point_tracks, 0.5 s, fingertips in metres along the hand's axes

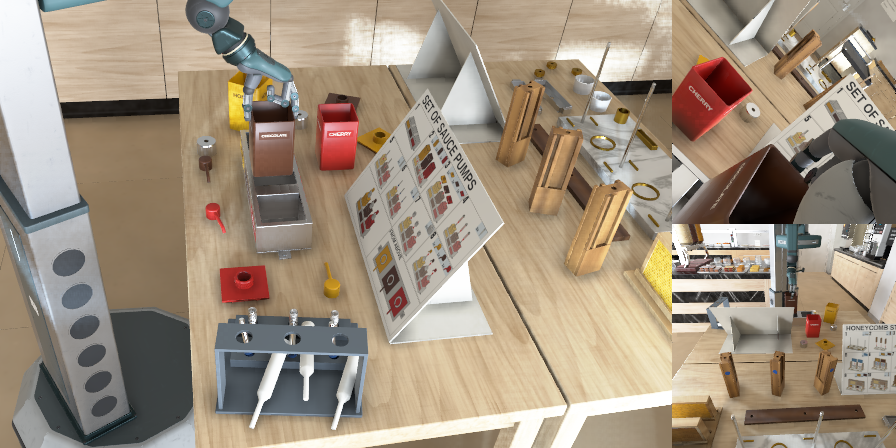R -127 -218 1354, -5 83 56, 98 -7 18, 52, tips 14 1 125, 15 92 126, 6 45 63. Base. Camera 1723, 7 -77 -64
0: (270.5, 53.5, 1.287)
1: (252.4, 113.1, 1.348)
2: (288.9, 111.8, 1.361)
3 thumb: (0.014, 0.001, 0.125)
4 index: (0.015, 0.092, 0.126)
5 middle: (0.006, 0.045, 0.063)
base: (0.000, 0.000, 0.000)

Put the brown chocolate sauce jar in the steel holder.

0: (271.6, 62.7, 1.302)
1: (258.2, 121.3, 1.364)
2: (286.8, 119.7, 1.374)
3 thumb: (0.015, 0.034, 0.122)
4 index: (0.018, 0.059, 0.123)
5 middle: (0.006, 0.045, 0.064)
